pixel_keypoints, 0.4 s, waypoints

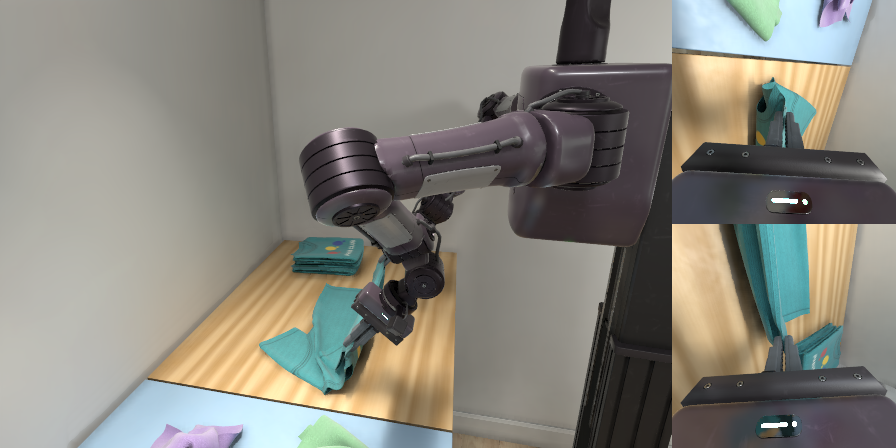R 133 100 1207, -59 68 42, -76 -65 -2, 3. L 31 230 856, -59 68 43, -76 -65 -2, 4. Base. Camera 610, -3 -94 -34

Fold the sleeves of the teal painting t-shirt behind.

R589528503562575503558569503 L573647503530697503536706503 B500500500
